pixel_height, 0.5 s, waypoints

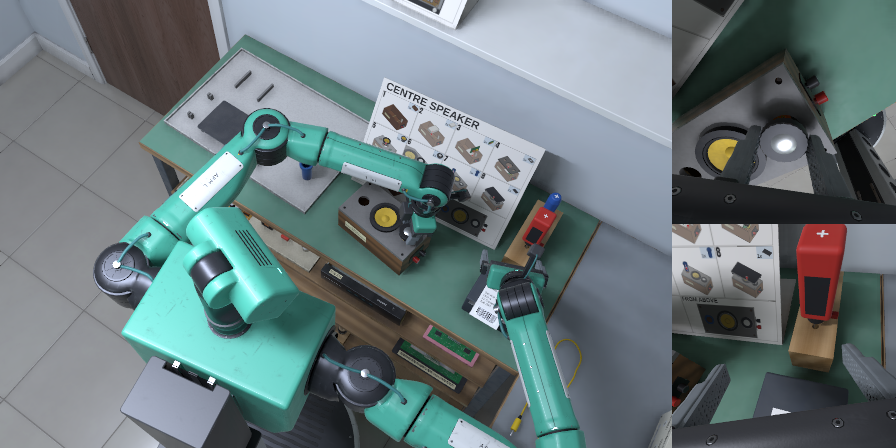R 404 1335 623, 17 65 74, 97 0 -22, 110. L 186 1386 726, -16 99 0, 8 1 -100, 45. Base. Camera 1506, 1 88 47, 100 -1 0

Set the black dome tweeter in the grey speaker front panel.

R510260171 L408231113500500500496 B500500500
